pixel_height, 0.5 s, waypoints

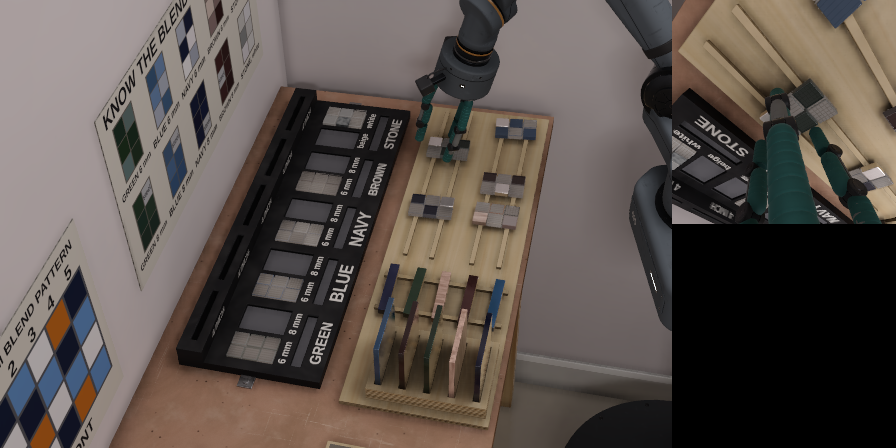R 110 1270 1502, -24 97 6, 94 25 -21, 59. Base. Camera 1309, -4 70 71, 100 6 0

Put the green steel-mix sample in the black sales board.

R440135049500500500495 B500500500
